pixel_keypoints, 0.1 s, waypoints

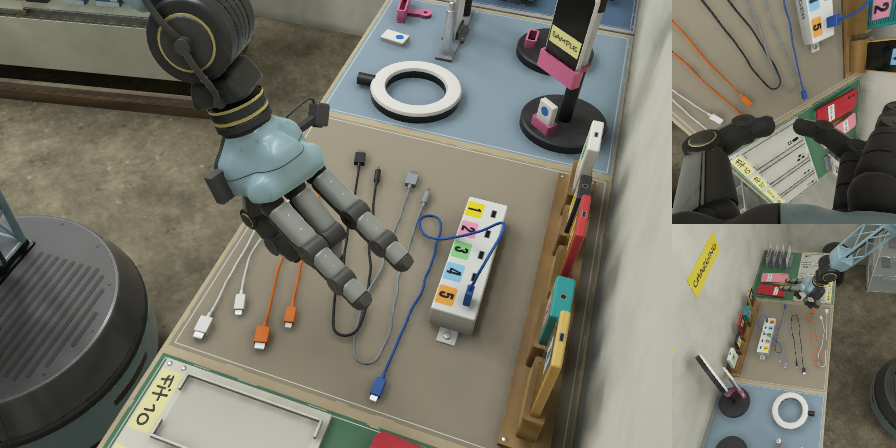R -32 41 767, 34 81 49, 65 18 -74, 22, tips 0 -23 158, 30 125 157, 0 22 160, -30 122 159. Camera 721, -1 -68 -73

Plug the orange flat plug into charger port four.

R414456541427587528455595539t500500500i500499500m500500500r500504496
